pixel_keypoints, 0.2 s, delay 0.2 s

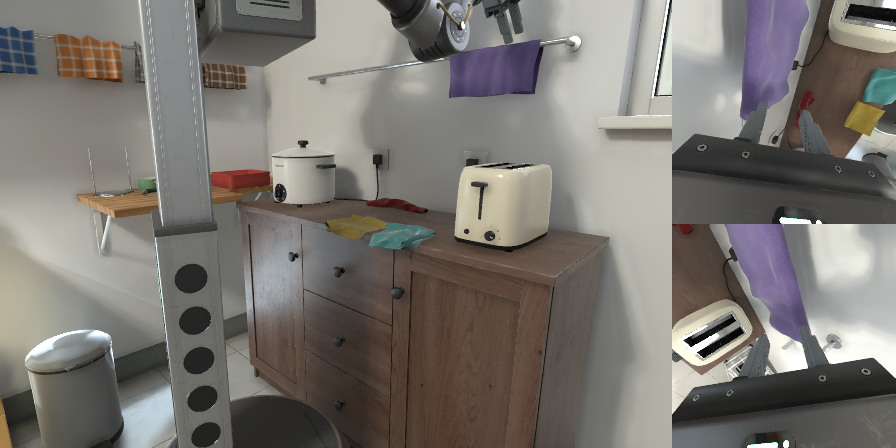R 465 -499 1046, 47 73 49, 66 -66 35, 42. L 338 -505 1167, 30 82 48, -65 54 -52, 45. Base. Camera 1080, -1 -97 -23

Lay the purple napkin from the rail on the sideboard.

R674142516675218514685206521 L619161503620234506632219507 B500500500
